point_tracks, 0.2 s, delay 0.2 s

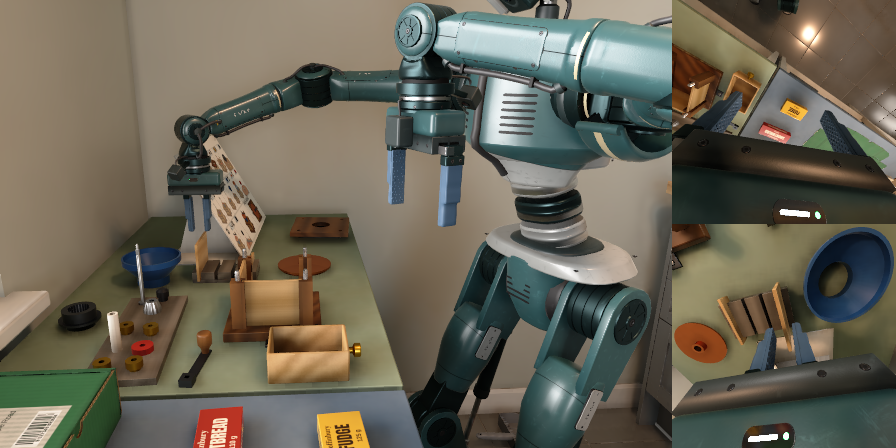R -302 3 1153, 1 96 27, -100 2 -4, 24. L 108 -25 669, 0 96 28, 40 25 -88, 110. Base. Camera 444, 0 -96 -28
0: (194.3, 170.5, 1.120)
1: (208.6, 224.0, 1.154)
2: (188.6, 224.4, 1.152)
10: (423.2, 108.2, 0.636)
11: (448.6, 215.9, 0.612)
12: (393.6, 193.3, 0.727)
base: (0.000, 0.000, 0.000)

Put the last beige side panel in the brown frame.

0: (195.7, 187.0, 1.130)
1: (209.9, 239.6, 1.163)
2: (190.2, 240.0, 1.162)
